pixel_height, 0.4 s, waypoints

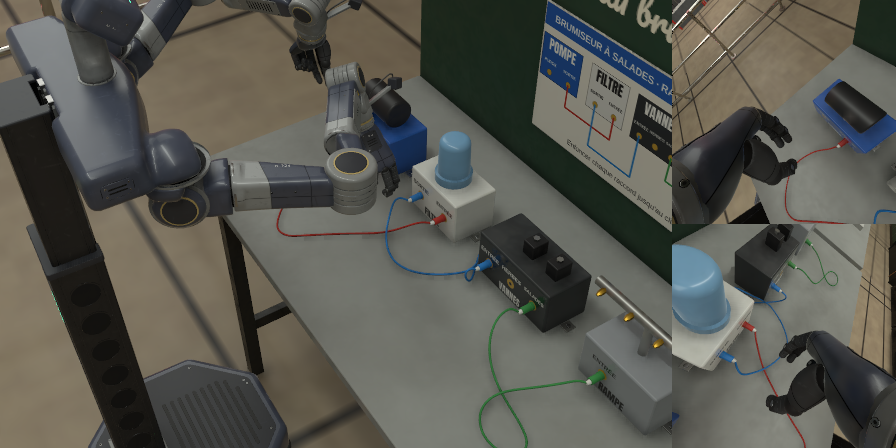R 31 1230 1439, -2 96 27, 48 25 -84, 61, tips 15 9 124, 24 84 126, 6 85 125, -10 40 66, -21 39 59. L -81 1109 1637, 20 96 -20, 34 -26 -90, 25, tips 15 -27 124, 23 -66 125, 6 -66 125, -10 -40 66, -21 -39 59. Base. Camera 1393, -4 69 72, 100 5 0

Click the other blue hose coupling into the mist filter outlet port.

done
